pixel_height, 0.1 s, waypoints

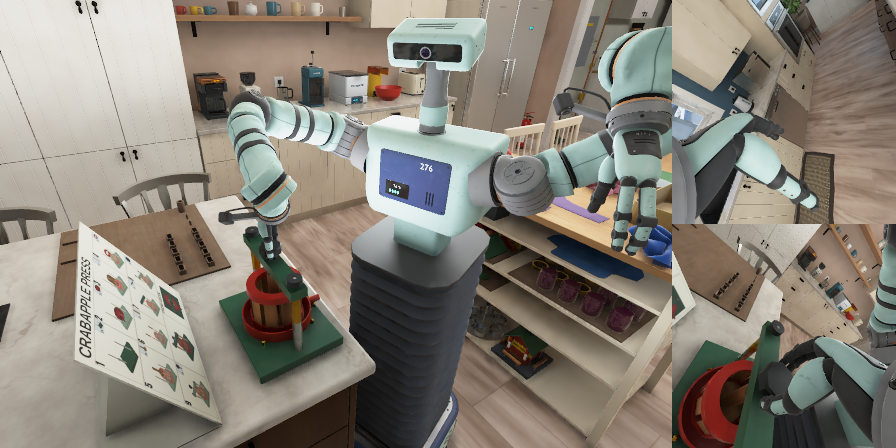R -135 417 643, 0 100 0, -14 0 99, 46, tips 13 11 105, 18 69 105, 3 69 105. L 343 221 398, 0 100 0, 26 0 97, 81, tips 13 10 103, 18 -89 104, 3 -90 105. Base. Camera 644, 0 49 87, 100 -1 0

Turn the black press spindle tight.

R270245226500501500482t504545482i499469492m500484495 L606222423500501500500 B500500500
